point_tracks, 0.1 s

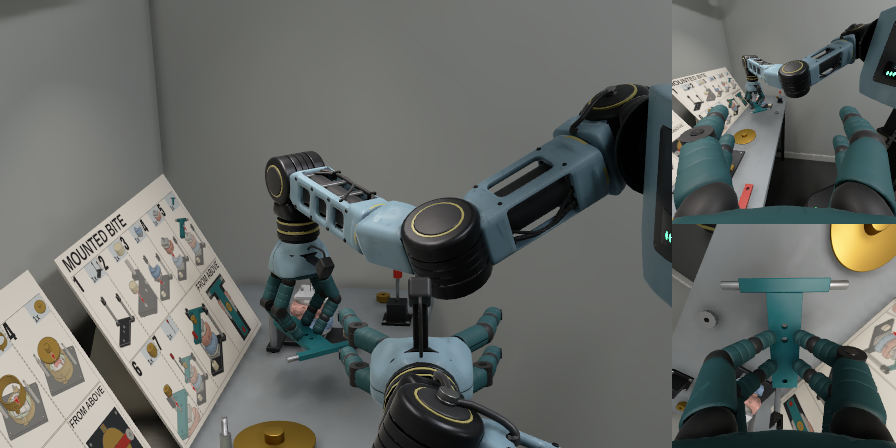R -48 146 1476, 3 95 30, -88 17 -45, 16, tips 19 -15 129, 19 17 129, -19 17 129, -19 -15 129. L 76 103 929, 7 -24 97, 100 -1 -7, 112, tips 19 66 131, 19 -66 131, -19 -66 131, -19 66 131. Base. Camera 679, -3 -95 -30
0: (298.0, 245.3, 1.440)
1: (312.6, 321.3, 1.484)
2: (290.2, 326.7, 1.468)
3: (0.019, -0.015, 0.129)
4: (0.019, 0.017, 0.129)
5: (-0.019, 0.017, 0.129)
6: (-0.019, -0.015, 0.129)
10: (420.8, 388.4, 0.812)
11: (491.9, 336.0, 0.924)
12: (346.4, 336.9, 0.933)
13: (0.019, 0.066, 0.131)
14: (0.019, -0.066, 0.131)
15: (-0.019, -0.066, 0.131)
16: (-0.019, 0.066, 0.131)
base: (0.000, 0.000, 0.000)

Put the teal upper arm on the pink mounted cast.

0: (299.6, 224.7, 1.454)
1: (310.2, 302.6, 1.491)
2: (295.7, 303.8, 1.489)
3: (0.019, 0.017, 0.109)
4: (0.019, -0.029, 0.091)
5: (-0.019, -0.029, 0.091)
6: (-0.019, 0.029, 0.092)
10: (421.0, 388.3, 0.812)
11: (492.0, 336.0, 0.924)
12: (346.5, 336.8, 0.933)
